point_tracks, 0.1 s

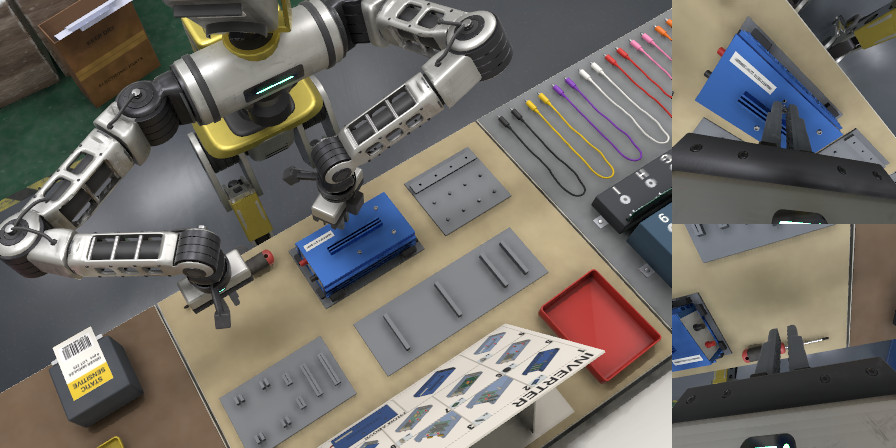R -192 139 1112, 7 46 89, -85 50 -19, 11. L 10 -8 1201, 7 46 88, 47 -80 38, 8. Base. Camera 1155, -7 -46 -89
0: (211.4, 274.8, 1.005)
1: (235.4, 296.2, 1.115)
2: (220.3, 305.1, 1.109)
10: (336.1, 187.0, 1.095)
11: (343.5, 213.1, 1.207)
12: (336.8, 224.5, 1.196)
base: (0.000, 0.000, 0.000)

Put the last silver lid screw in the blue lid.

0: (211.6, 275.0, 1.005)
1: (235.6, 296.3, 1.115)
2: (220.5, 305.2, 1.109)
10: (336.7, 187.9, 1.098)
11: (343.1, 215.4, 1.208)
12: (338.2, 223.6, 1.200)
